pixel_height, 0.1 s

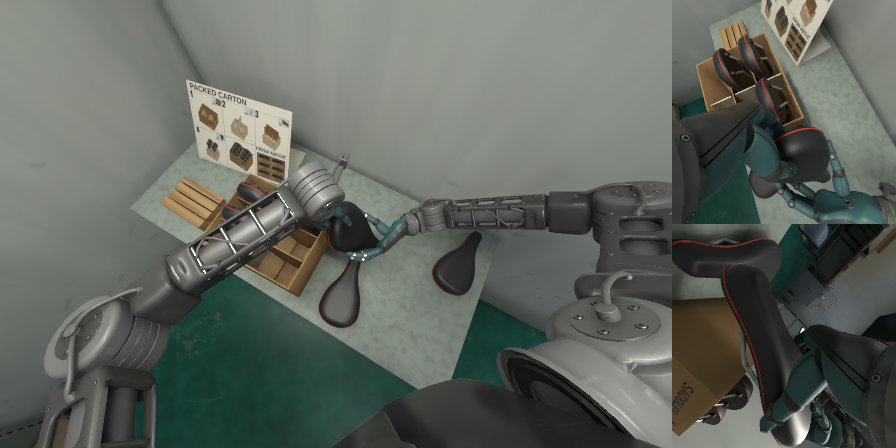R 51 646 235, -96 -7 26, -27 21 -94, 96, tips 16 -14 122, 22 108 123, 5 109 124, -12 107 122. L 9 571 239, 59 81 -7, 75 -57 -34, 29, tips 15 -23 124, 23 -67 125, 5 -67 125, -10 -40 62. Base. Head -30 68. Camera 896, 0 93 38, 100 0 0

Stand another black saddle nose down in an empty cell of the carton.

R355232252500500499500t500497499i500502498m500503498r500503498 L339220324500500500485t504461484i498520493m500520492r500500497 B500500500 E499500
